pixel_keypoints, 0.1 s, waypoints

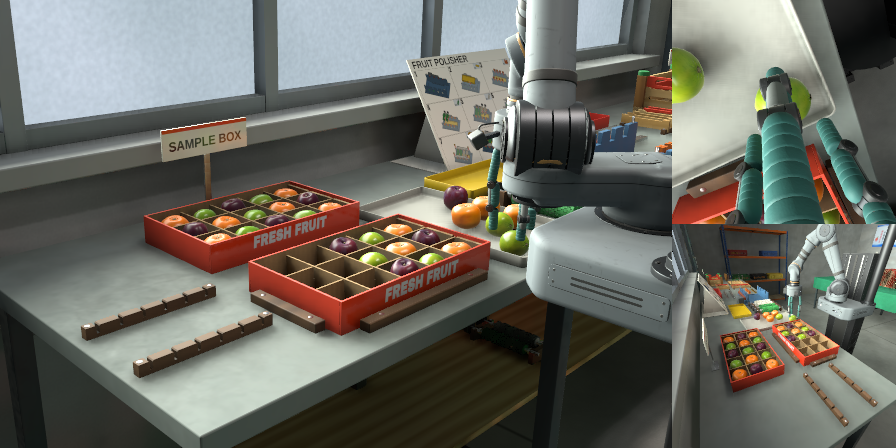R 313 2 1347, -1 95 32, 89 16 -43, 61. Base. Camera 497, 1 -95 -33

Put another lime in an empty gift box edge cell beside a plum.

R682420506653513505699524506 B500500500
